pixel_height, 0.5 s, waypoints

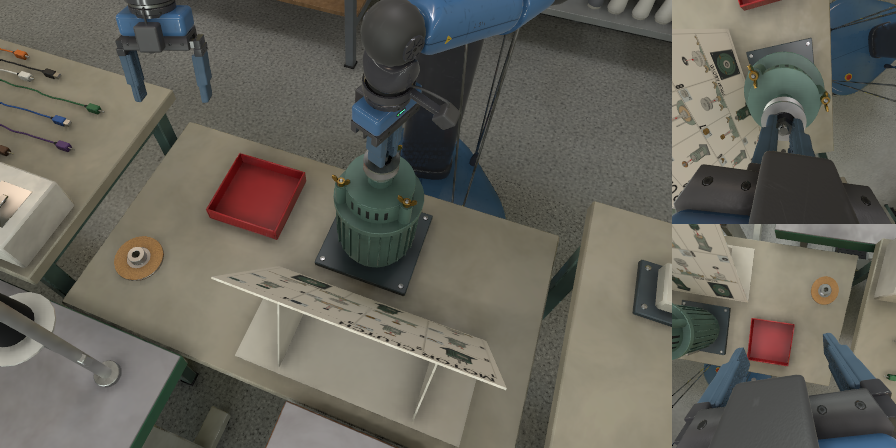R -269 564 571, -1 94 -34, -100 0 4, 94. L 56 619 489, 0 100 0, 69 0 72, 18. Base. Camera 914, -2 86 50, 100 3 0

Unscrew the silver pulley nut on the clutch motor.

R172091350500501500500 L381151295500377500482 B500500500
